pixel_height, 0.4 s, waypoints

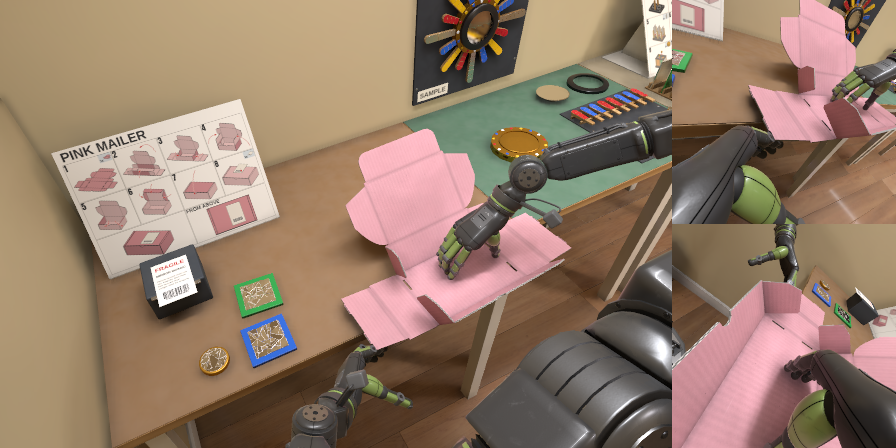R 239 768 643, 1 100 1, -92 1 -40, 96, tips 15 -12 123, 22 106 124, 5 103 126, -13 107 121, -28 105 102. L 45 788 403, 79 58 21, 32 -9 -94, 96, tips 15 12 123, 20 -106 124, 4 -106 126, -12 -107 122, -28 -105 102. Base. Camera 786, -5 70 71, 100 8 0

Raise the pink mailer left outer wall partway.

R474266008500500495500t500500500i500500501m500496502l500500500 L391344071488529516500t501500500i501500500r500500500l500500500 B500500500
